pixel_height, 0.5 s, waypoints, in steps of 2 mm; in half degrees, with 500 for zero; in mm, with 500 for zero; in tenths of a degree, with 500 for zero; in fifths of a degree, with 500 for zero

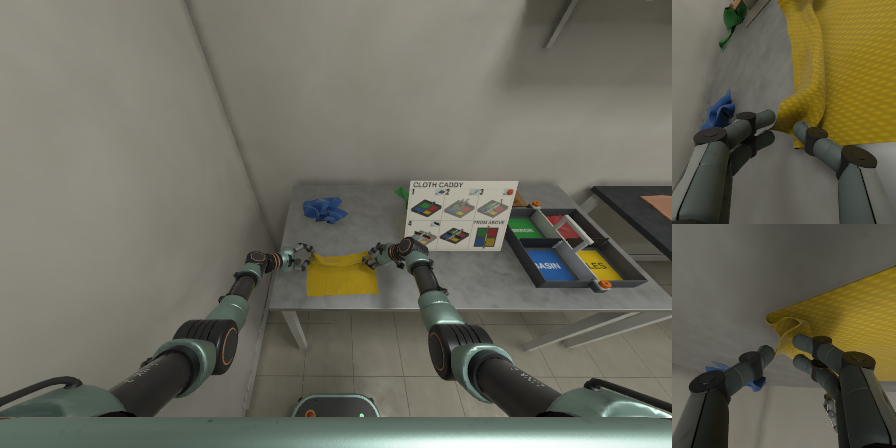R 134 769 500, -46 78 42, -48 17 -86, 18, tips 0 -18 145, 12 17 146, -12 17 147. L -108 768 504, 67 54 52, 0 70 -72, 17, tips 0 18 146, 12 -17 147, -12 -17 147. Base. Head 0 49. Camera 1610, 0 75 66, 100 0 0

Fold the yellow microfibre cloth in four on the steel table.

R376255433500500501504t500498500i500502500m500502500 L301254433500500500504t500502500i500497500m500498500 B500500500
